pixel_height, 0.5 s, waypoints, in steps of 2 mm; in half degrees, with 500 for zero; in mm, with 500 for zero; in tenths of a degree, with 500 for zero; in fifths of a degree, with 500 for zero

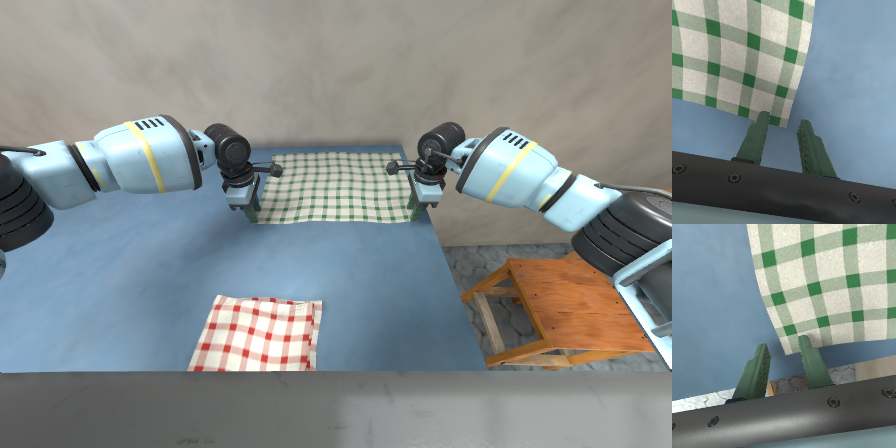R 214 468 415, -1 100 -1, 0 1 100, 33. L -223 467 406, -1 100 0, 1 0 -100, 33. Base. Head 0 52. Camera 1307, 0 78 62, 100 0 0

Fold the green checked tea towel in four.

R410215407502500500500 L257217408503500500500 E499499
